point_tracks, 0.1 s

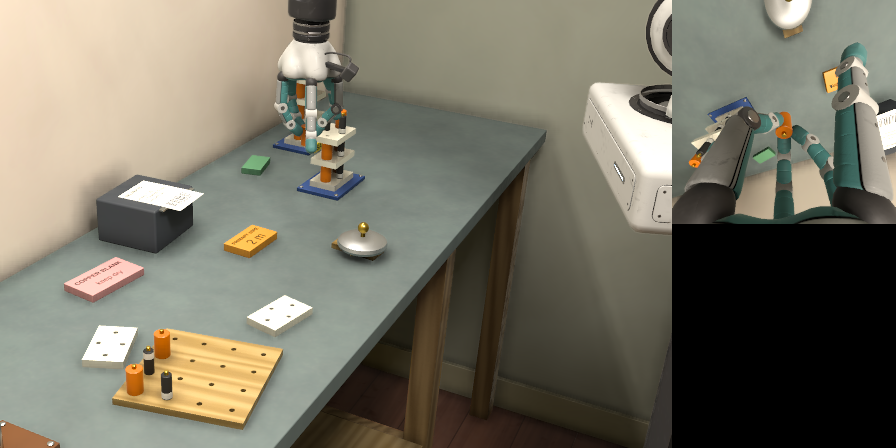R -48 -163 1520, -5 91 42, -97 -14 18, 15, tips 0 -15 146, 95 -31 143, 9 13 146, -9 13 146, -89 -29 145. Camera 673, 5 -90 -43
0: (309.2, 55.7, 1.469)
1: (316.4, 127.2, 1.517)
2: (296.4, 124.7, 1.523)
3: (0.000, -0.015, 0.146)
4: (0.095, -0.031, 0.143)
5: (0.009, 0.013, 0.146)
6: (-0.009, 0.013, 0.146)
7: (-0.089, -0.029, 0.145)

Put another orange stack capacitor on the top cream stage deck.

0: (318.8, 42.9, 1.512)
1: (321.5, 112.1, 1.562)
2: (310.2, 110.8, 1.566)
3: (0.000, 0.002, 0.136)
4: (0.099, -0.033, 0.140)
5: (0.000, 0.000, 0.137)
6: (0.000, 0.000, 0.137)
7: (-0.090, -0.029, 0.144)
